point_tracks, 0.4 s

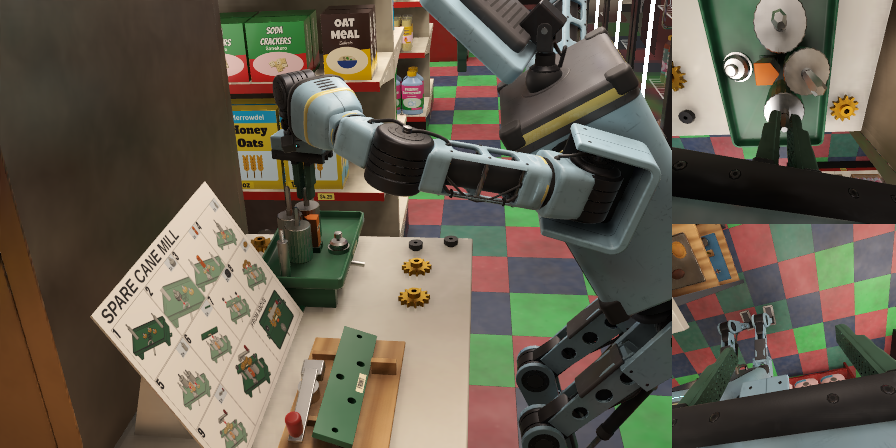R 301 -389 1774, 7 90 43, 18 -44 88, 110. L -60 -64 1488, 7 90 43, -90 -13 41, 10. Base. Camera 741, -7 -90 -44
0: (462.1, 7.4, 1.722)
1: (460.9, 66.1, 1.717)
2: (462.4, 52.6, 1.831)
10: (299.5, 133.9, 1.436)
11: (298.3, 190.3, 1.494)
12: (311.5, 191.9, 1.482)
base: (0.000, 0.000, 0.000)

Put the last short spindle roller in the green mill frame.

10: (299.1, 133.9, 1.435)
11: (294.9, 189.9, 1.497)
12: (314.7, 192.3, 1.478)
